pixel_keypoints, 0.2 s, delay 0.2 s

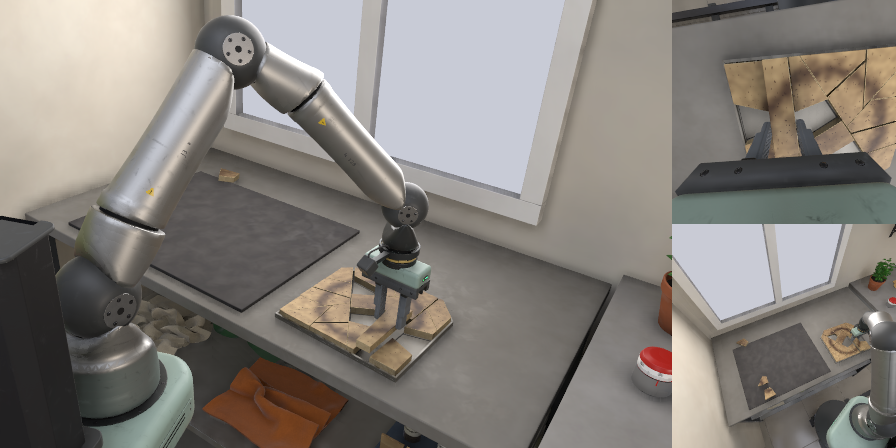R 98 167 1078, -7 88 46, -80 -33 51, 35. Base. Camera 685, 6 -88 -46

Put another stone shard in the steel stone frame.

R560553501557641509548634493 B500500500
